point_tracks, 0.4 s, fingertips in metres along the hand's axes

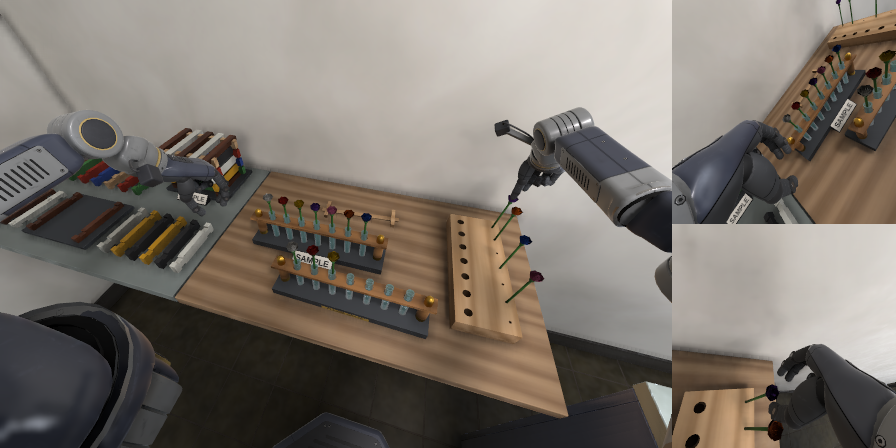R 477 -89 682, 0 68 73, 72 -51 47, 39, tips 15 20 124, 24 74 126, 6 74 125, -9 40 66, -21 39 59. L -280 -43 587, 0 68 73, -66 55 -52, 32, tips 14 -23 124, 24 -70 125, 6 -70 125, -10 -40 66, -22 -39 59. Base. Camera 627, 0 -68 -73
0: (545.1, 147.6, 0.594)
1: (513.7, 193.9, 0.668)
2: (522.6, 183.7, 0.696)
3 thumb: (0.015, 0.020, 0.124)
4 index: (0.024, 0.074, 0.126)
5 middle: (0.006, 0.074, 0.125)
6 ring: (-0.009, 0.040, 0.066)
7 little: (-0.021, 0.039, 0.059)
10: (188.3, 157.6, 0.499)
11: (199.3, 210.1, 0.573)
12: (220.3, 198.2, 0.600)
13 thumb: (0.014, -0.023, 0.124)
14 index: (0.024, -0.070, 0.125)
15 middle: (0.006, -0.070, 0.125)
16 ring: (-0.010, -0.040, 0.066)
17 little: (-0.022, -0.039, 0.059)
base: (0.000, 0.000, 0.000)

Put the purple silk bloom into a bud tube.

0: (539.2, 156.6, 0.611)
1: (510.1, 199.8, 0.688)
2: (517.3, 191.4, 0.711)
3 thumb: (0.015, 0.025, 0.124)
4 index: (0.024, 0.067, 0.126)
5 middle: (0.006, 0.068, 0.125)
10: (188.3, 157.6, 0.499)
11: (199.4, 210.1, 0.573)
12: (220.2, 198.2, 0.600)
16 ring: (-0.010, -0.040, 0.065)
17 little: (-0.021, -0.039, 0.059)
